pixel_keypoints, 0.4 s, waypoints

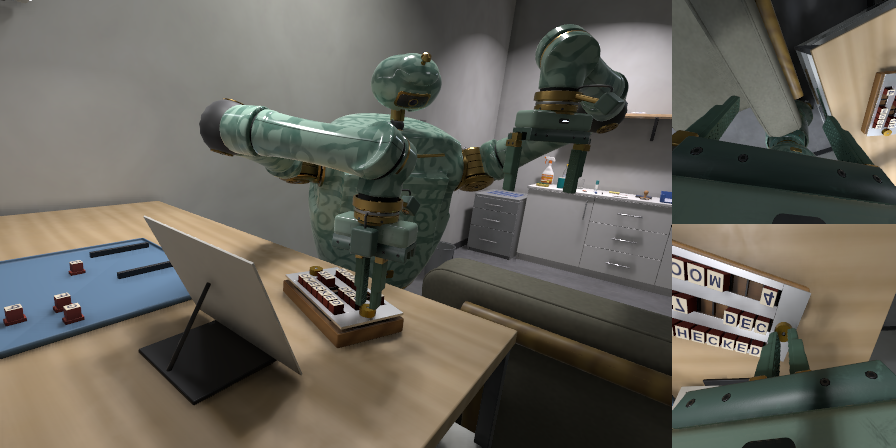R 48 110 556, -7 97 24, 86 18 -47, 12. L 354 -68 648, -6 97 24, -98 -2 -20, 110. Base. Camera 301, 6 -97 -24

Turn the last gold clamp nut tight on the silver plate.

R539500505524609514537622495 L716333500 B500500500
